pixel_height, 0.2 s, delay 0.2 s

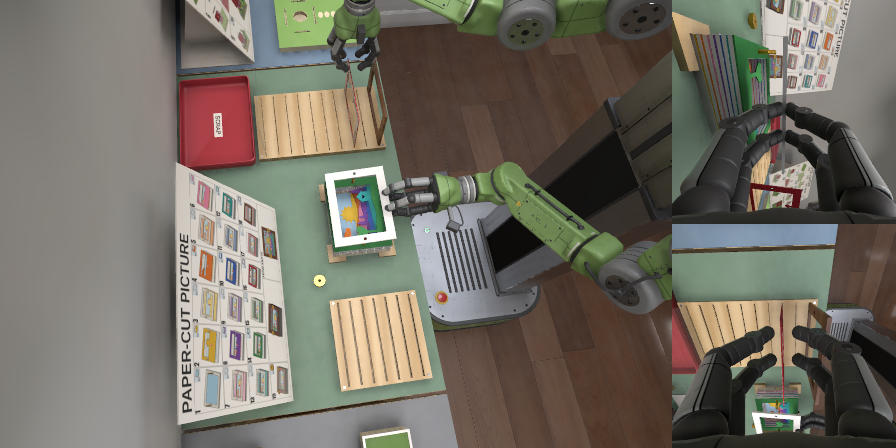R 74 778 683, 0 100 0, 99 0 14, 19, tips 19 -18 146, 18 17 147, -18 17 146, -18 -17 147. L 156 846 366, -99 11 -13, -11 -99 -2, 0, tips 18 6 146, 18 -7 146, -18 -6 146, -18 7 146. Base. Camera 941, 4 94 34, 100 -5 0

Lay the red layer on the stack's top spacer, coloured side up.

R349066141500500500501t500500500i500500500m500500500r500500500 L388202084500501496500t500471481i500541468m500542467r500460469 B500500500
